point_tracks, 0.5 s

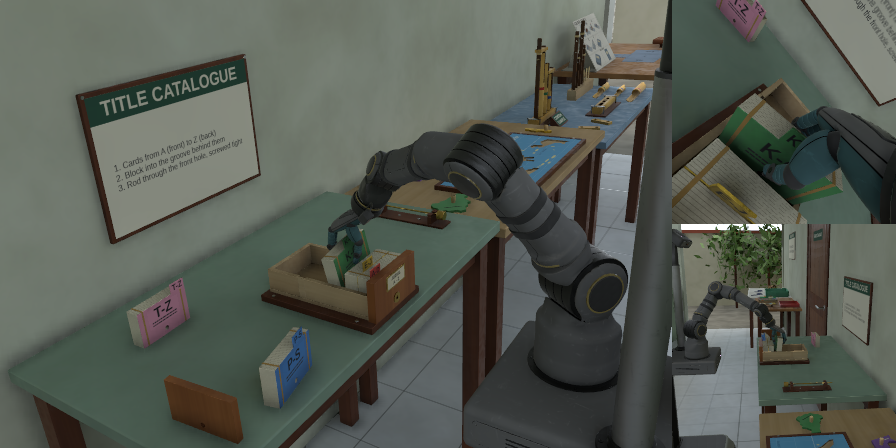R 24 70 1302, 13 93 36, -83 -10 55, 24, tips 13 21 104, 19 58 104, 3 58 105. Base. Camera 677, -7 -92 -39
0: (339.5, 202.1, 1.259)
1: (356.0, 258.5, 1.290)
2: (337.8, 255.7, 1.314)
3: (0.013, 0.021, 0.104)
4: (0.019, 0.058, 0.104)
5: (0.003, 0.058, 0.105)
base: (0.000, 0.000, 0.000)

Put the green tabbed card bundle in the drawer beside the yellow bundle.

0: (336.4, 195.7, 1.261)
1: (343.3, 251.9, 1.301)
2: (331.8, 248.2, 1.318)
3: (0.016, 0.047, 0.095)
4: (0.018, 0.042, 0.099)
5: (0.003, 0.050, 0.102)
